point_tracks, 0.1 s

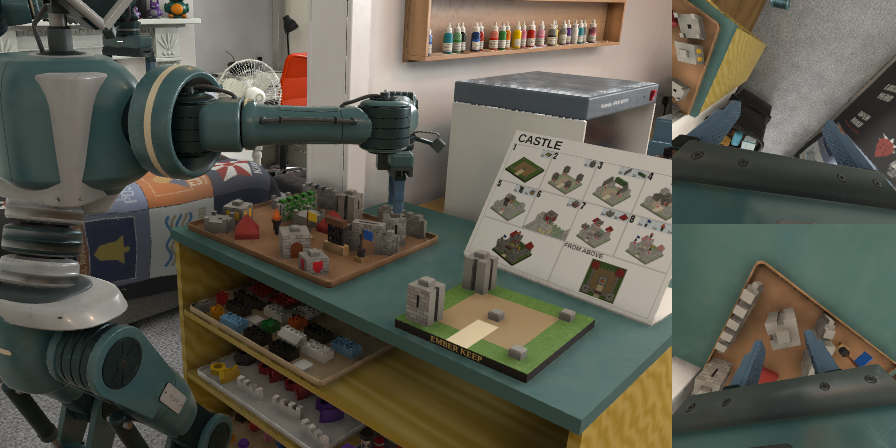R 129 -46 1418, -2 94 33, 8 33 -94, 53. L -498 -333 1583, -2 94 33, -93 -14 35, 110. Base. Camera 1322, 2 -94 -33
0: (397.4, 147.7, 1.378)
1: (391.8, 196.9, 1.452)
2: (397.4, 207.1, 1.384)
10: (125.6, 34.1, 1.543)
11: (108.3, 83.7, 1.605)
12: (152.0, 87.4, 1.560)
base: (0.000, 0.000, 0.000)

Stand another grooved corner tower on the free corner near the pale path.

0: (397.1, 150.2, 1.380)
1: (391.6, 199.2, 1.454)
2: (397.1, 209.5, 1.386)
